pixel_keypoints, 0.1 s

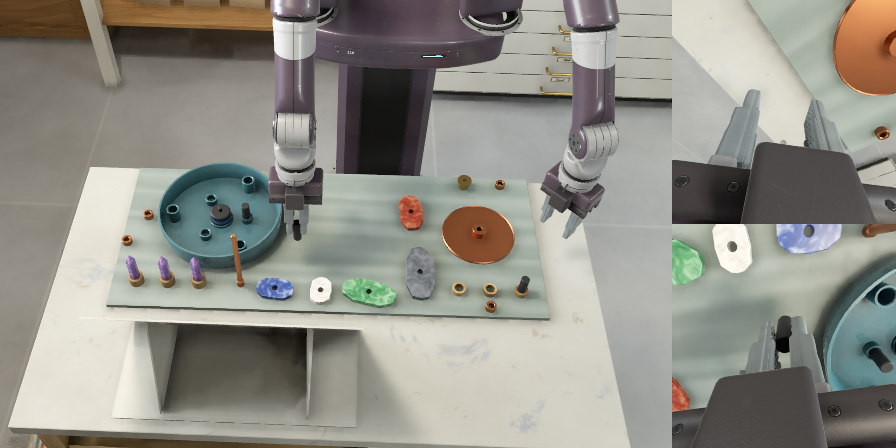R -73 2 1413, -2 73 69, -100 -3 1, 15. L 420 -3 1424, -2 61 79, -69 -58 43, 42. Base. Camera 1972, 2 -62 -79

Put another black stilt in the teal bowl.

R426414502434488502423487502 L737434500 B500500500
